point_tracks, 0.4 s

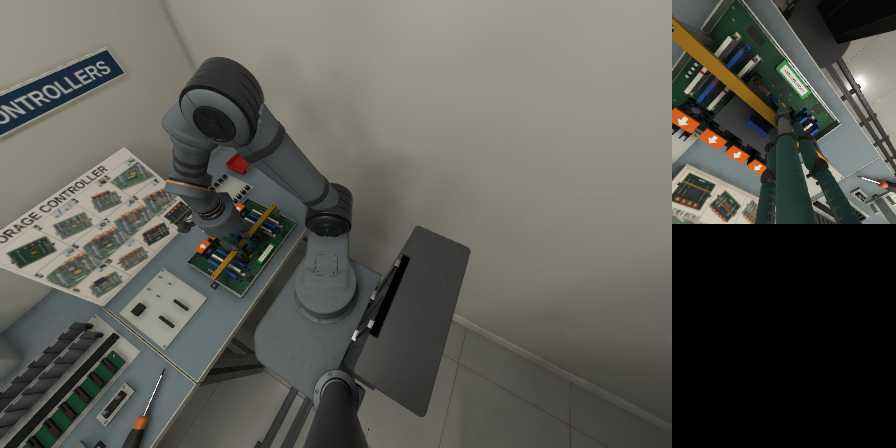R -308 65 729, 1 51 86, 88 41 -25, 28. Base. Camera 751, 0 -51 -86
0: (224.4, 224.4, 0.625)
1: (234.7, 239.9, 0.735)
2: (246.1, 246.2, 0.723)
base: (0.000, 0.000, 0.000)

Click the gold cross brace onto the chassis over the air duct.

0: (226.9, 227.6, 0.641)
1: (237.5, 242.7, 0.749)
2: (246.8, 247.9, 0.739)
